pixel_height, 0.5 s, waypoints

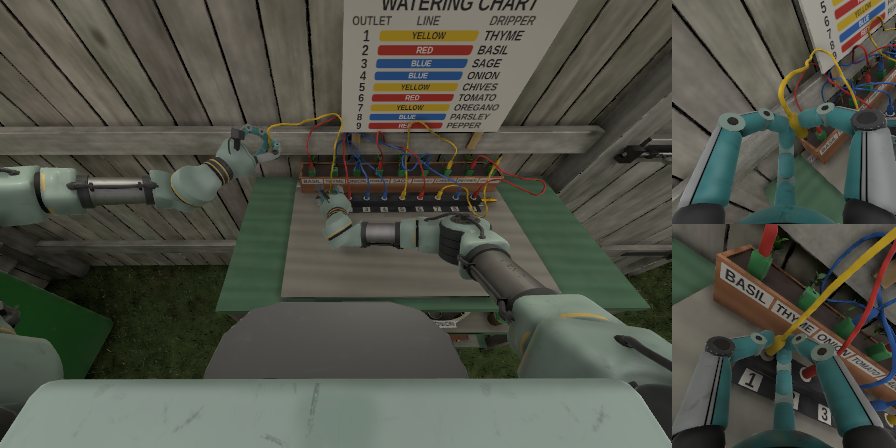R -8 557 555, -8 33 94, 99 -3 10, 4, tips 0 -20 145, 5 2 147, -4 3 146. L -178 340 536, 52 6 85, 86 -4 -51, 8, tips 0 25 131, 5 1 132, -5 1 132. Base. Head 0 53. Camera 630, 0 80 60, 100 0 0

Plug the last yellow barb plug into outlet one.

R332193067500500500541t500532479i461477453m539478455 L268139290500500500509t500491496i481507483m519507483 B500500500 E500500
